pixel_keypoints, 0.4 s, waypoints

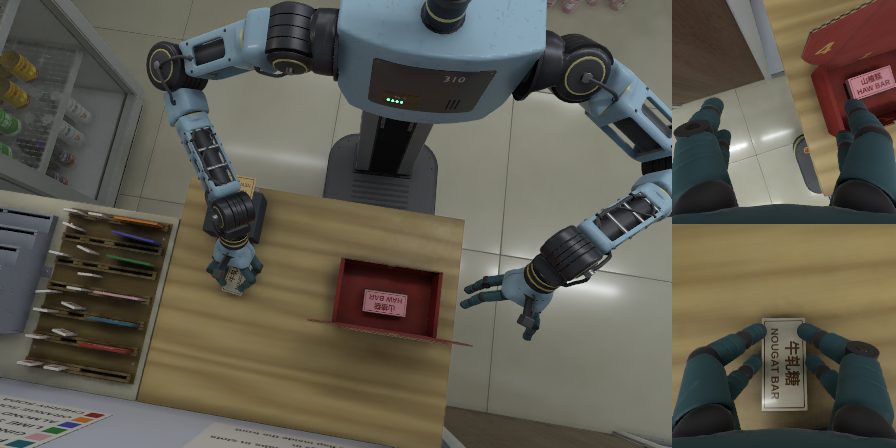R -236 127 1041, -15 69 71, -96 -28 7, 28, tips 19 -24 129, 19 20 129, -19 30 131, -19 -30 131. L 321 173 880, -23 57 79, -89 -45 7, 112, tips 19 66 131, 19 -66 131, -19 -66 131, -19 66 132. Base. Camera 1919, 0 -22 -98

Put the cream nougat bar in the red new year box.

R397524484410581485385569486t500495502i500509502m500499501r500502500 L695586500631607500690651500t500500500i500501500m500501500r500500500 B500500500
